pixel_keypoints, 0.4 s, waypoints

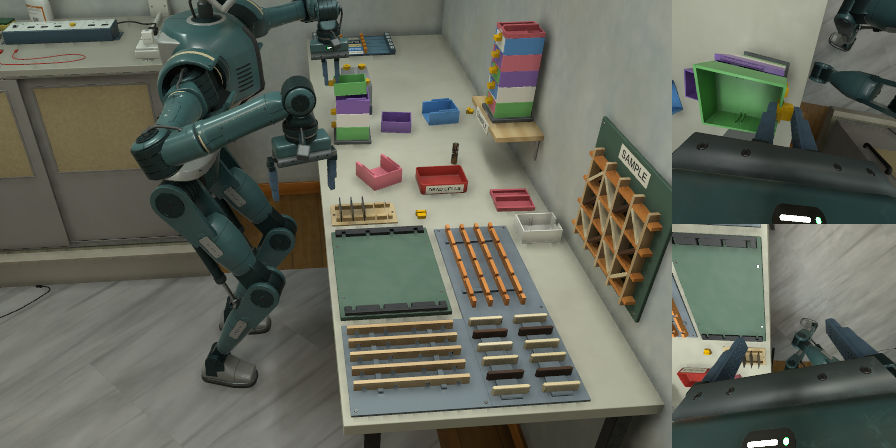R -67 -74 1318, 2 81 59, -94 21 -26, 110. L -13 -431 1903, 6 84 53, -100 6 2, 21. Base. Camera 960, -1 -81 -59

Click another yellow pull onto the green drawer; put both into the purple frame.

R464370500 L492230503490290503501288503 B500500500
